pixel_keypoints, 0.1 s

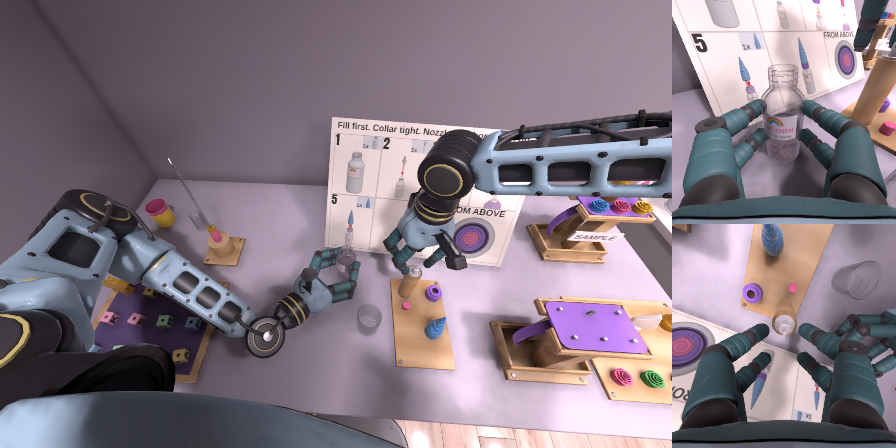R 146 63 502, 1 62 79, -96 23 -17, 30, tips 19 -23 131, 19 23 131, -19 23 131, -19 -23 132. L 21 89 581, 67 -48 56, 73 54 -42, 33, tips 19 24 130, 19 -26 131, -19 -26 131, -19 25 131. Base. Head 17 52. Camera 559, 0 -62 -79

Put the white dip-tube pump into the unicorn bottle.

R592492509588545508561556507t500500500i500500500m500500500r500501500 L468610502516567508503551497t500479492i500532486m500533486r500468486 B500500500
